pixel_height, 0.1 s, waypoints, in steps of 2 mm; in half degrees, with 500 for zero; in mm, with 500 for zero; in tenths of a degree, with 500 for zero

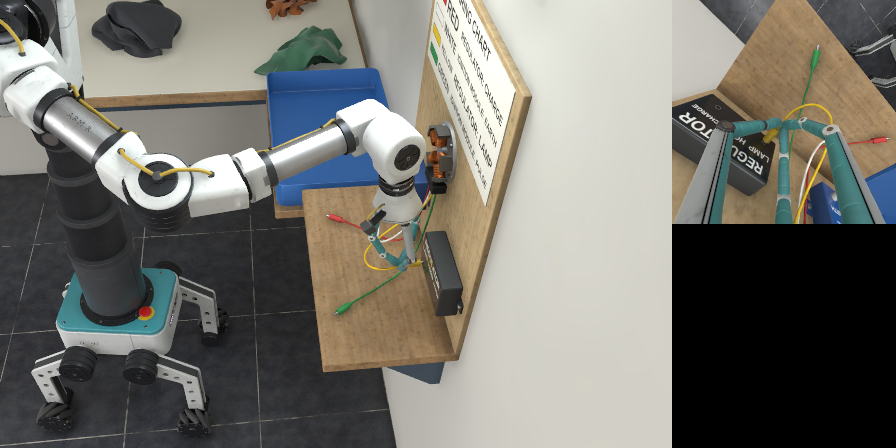R 148 994 860, 12 99 2, -34 2 94, 0, tips 0 -10 199, 2 2 199, -6 3 197. Base. Camera 1944, 2 72 69, 100 -3 0

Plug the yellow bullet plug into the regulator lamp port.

R401260477499499500526t500521491i474483485m521488490 B500500500
